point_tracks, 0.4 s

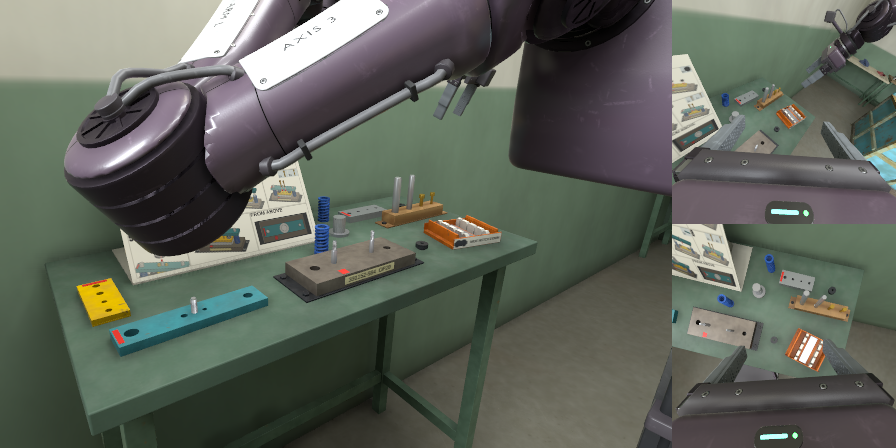R 252 -250 948, -34 79 51, 56 -26 78, 110. L 62 -226 703, 40 13 91, 92 -10 -38, 110. Base. Camera 391, 4 -94 -34
0: (476.8, 56.7, 0.887)
1: (438.0, 111.8, 0.897)
2: (458.9, 108.6, 0.999)
10: (345.6, 48.8, 0.594)
11: (411.9, 76.3, 0.678)
12: (336.5, 93.9, 0.728)
base: (0.000, 0.000, 0.000)

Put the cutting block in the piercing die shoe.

0: (476.8, 56.9, 0.887)
1: (438.0, 112.1, 0.897)
2: (458.9, 108.8, 0.999)
10: (343.8, 55.3, 0.602)
11: (406.6, 97.9, 0.685)
12: (330.7, 110.8, 0.729)
